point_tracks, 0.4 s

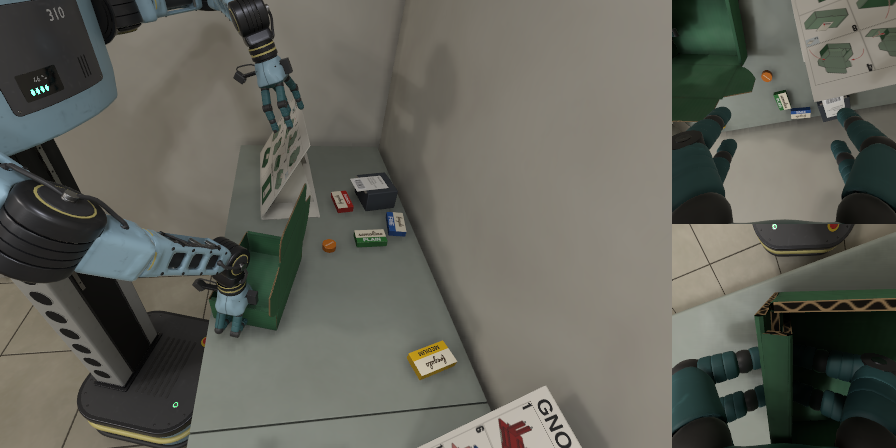R -231 233 807, -8 76 65, 19 -63 75, 3, tips 19 -10 105, 19 9 105, -19 9 105, -19 -10 104. L -118 -269 835, 29 76 58, 15 -64 76, 101, tips 19 58 131, 19 -58 131, -19 -58 132, -19 58 131. Base. Camera 1524, 8 -75 -66
0: (232.2, 288.8, 0.729)
1: (236.3, 324.5, 0.799)
2: (240.2, 316.4, 0.816)
3: (0.019, -0.010, 0.105)
4: (0.019, 0.009, 0.105)
5: (-0.019, 0.009, 0.105)
6: (-0.019, -0.010, 0.104)
10: (267.5, 63.9, 0.765)
11: (292.9, 105.0, 0.881)
12: (280.5, 124.3, 0.790)
13: (0.019, 0.058, 0.131)
14: (0.019, -0.058, 0.131)
15: (-0.019, -0.058, 0.132)
16: (-0.019, 0.058, 0.131)
base: (0.000, 0.000, 0.000)

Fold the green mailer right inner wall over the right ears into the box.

0: (244.7, 314.1, 0.692)
1: (247.0, 348.3, 0.763)
2: (251.7, 340.8, 0.777)
3: (0.019, -0.002, 0.098)
4: (0.019, -0.004, 0.094)
5: (-0.019, -0.004, 0.093)
6: (-0.019, 0.004, 0.093)
10: (267.8, 64.3, 0.764)
11: (293.2, 105.4, 0.879)
12: (280.9, 124.7, 0.789)
13: (0.019, 0.059, 0.131)
base: (0.000, 0.000, -0.001)
